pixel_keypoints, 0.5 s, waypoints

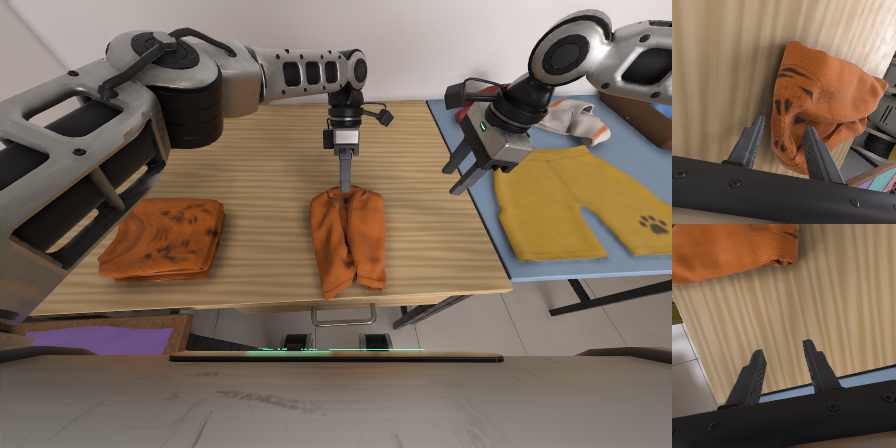R 223 -87 424, -17 52 84, -1 -85 53, 43. L 19 -93 507, 0 87 50, 1 50 -87, 44. Base. Head 0 58. Camera 1232, 0 -53 -85

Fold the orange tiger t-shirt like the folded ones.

R666345499 L505321362504427409504408409 B500500500
